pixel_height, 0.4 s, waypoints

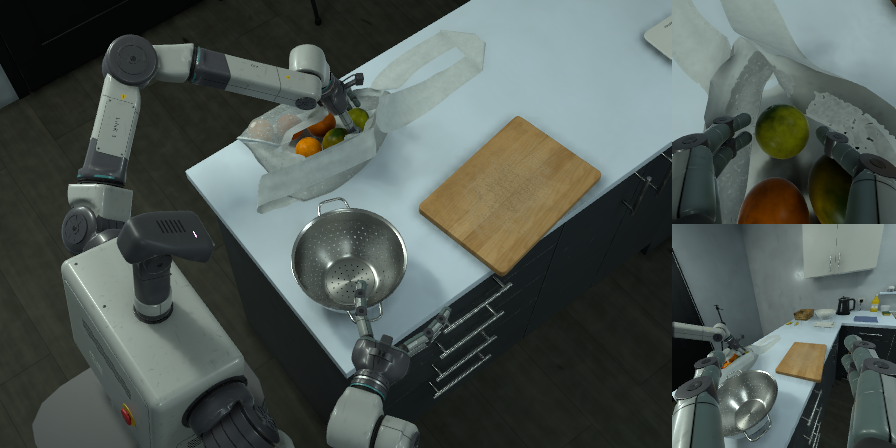R 62 1348 645, 36 7 93, 93 6 -36, 126, tips 0 -75 146, 12 74 147, -12 74 147. L -15 1684 1294, 44 90 6, 18 -2 -98, 71, tips 0 44 145, 12 -44 147, -12 -44 147. Camera 1722, -3 86 51, 100 4 0

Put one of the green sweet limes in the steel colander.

R402302374500500500500 L355118038500500500468t500483500i500510500m500516500
